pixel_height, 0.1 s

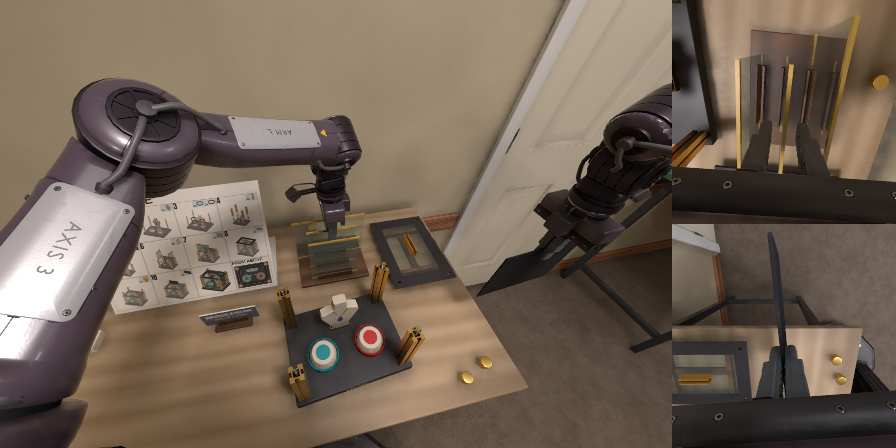R 429 414 319, 0 100 0, 29 0 -96, 2. L -14 493 447, 0 100 -4, -20 4 98, 24. Base. Head 3 46. Camera 641, 0 72 70, 100 0 0

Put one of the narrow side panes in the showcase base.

R543251228500500500498 L330232145500500500500 B500500500 E501500
